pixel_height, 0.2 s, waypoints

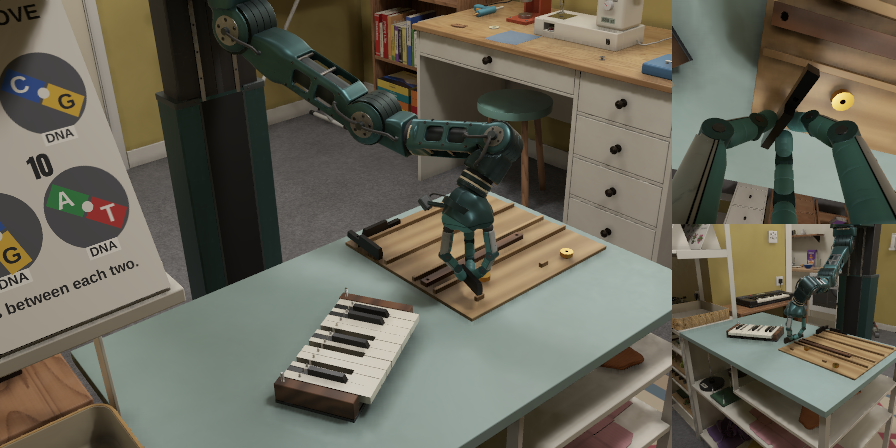R 202 768 1228, 4 99 -12, 93 1 36, 11, tips 0 -17 153, 10 6 152, -11 6 151. Base. Camera 836, -3 47 88, 100 6 0

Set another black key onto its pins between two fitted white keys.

R472262097495490496489t500507497i498496498m502496499 B500500500
